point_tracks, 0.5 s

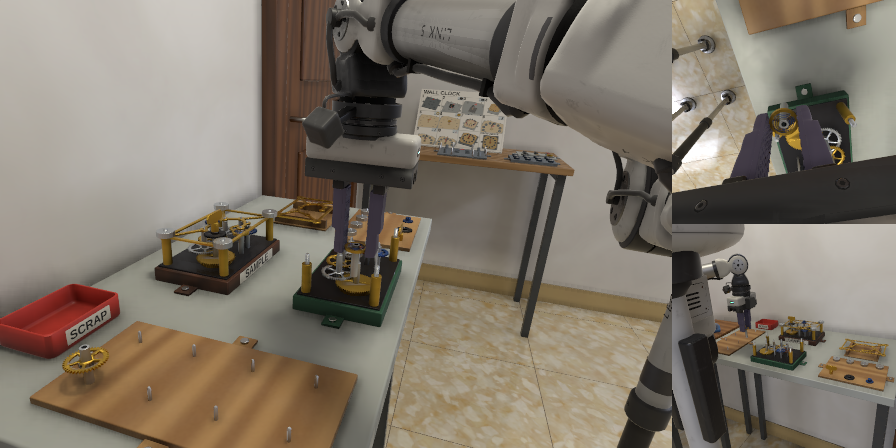R 23 21 469, -6 94 33, -96 -15 25, 24. Base. Camera 294, 6 -94 -33
0: (363.9, 132.4, 0.430)
1: (374.8, 244.7, 0.464)
2: (336.3, 238.4, 0.475)
base: (0.000, 0.000, 0.000)

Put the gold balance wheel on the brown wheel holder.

0: (330.3, 189.6, 0.351)
1: (344.9, 319.6, 0.385)
2: (302.1, 310.5, 0.396)
